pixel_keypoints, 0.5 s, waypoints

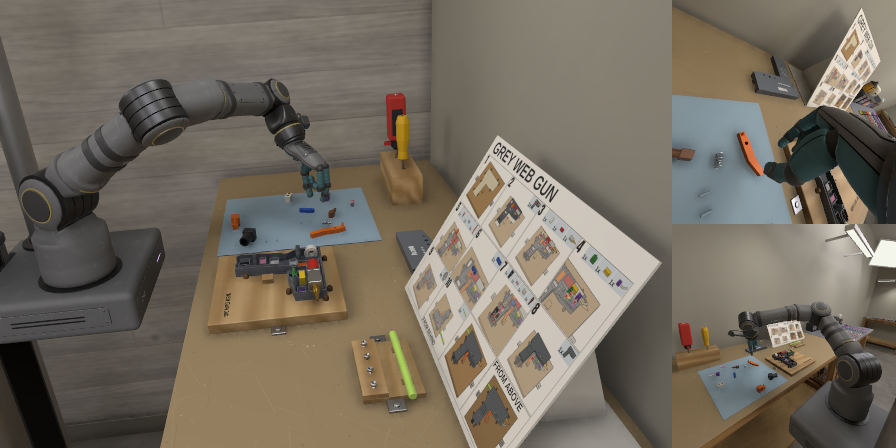R -41 -61 1202, 5 91 42, 69 27 -67, 14, tips 13 21 104, 13 58 105, 5 37 62. Base. Camera 535, -6 -91 -42

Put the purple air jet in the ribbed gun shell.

R484357634480430625496432634t500500500i500500500m500500500 B500500500
